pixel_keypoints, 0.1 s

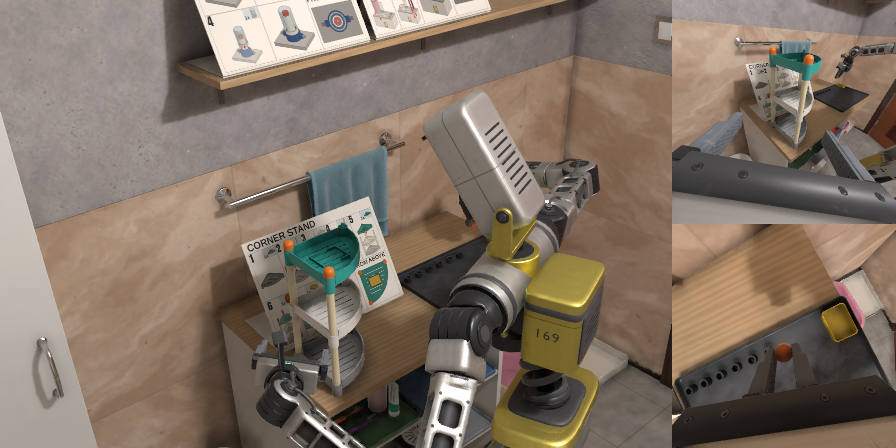R 420 -9 2197, -8 67 74, 93 -22 30, 22. L -82 250 1407, 7 -24 97, 99 15 -3, 110. Base. Camera 1171, -6 -88 -47

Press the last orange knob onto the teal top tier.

R637445481625490482630487480 L449729500 B500500500
